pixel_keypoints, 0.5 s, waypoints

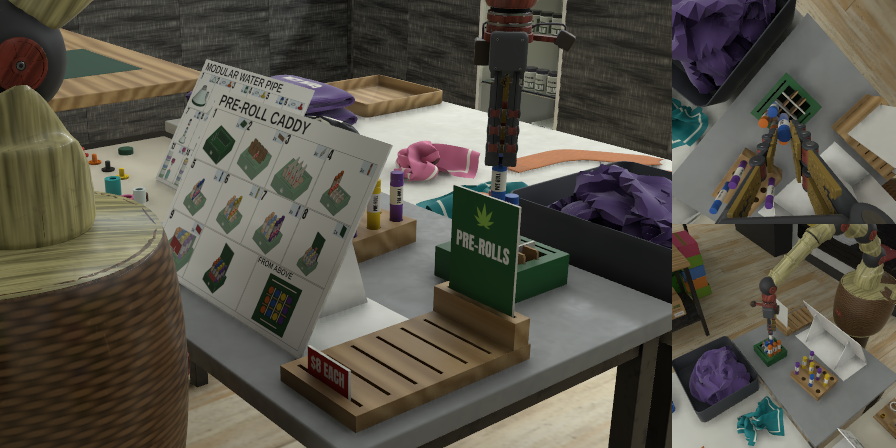R 245 -110 1432, -1 94 34, -13 34 -93, 20. Base. Camera 598, 0 -94 -35

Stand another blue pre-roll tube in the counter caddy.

R667283503661396502662406506
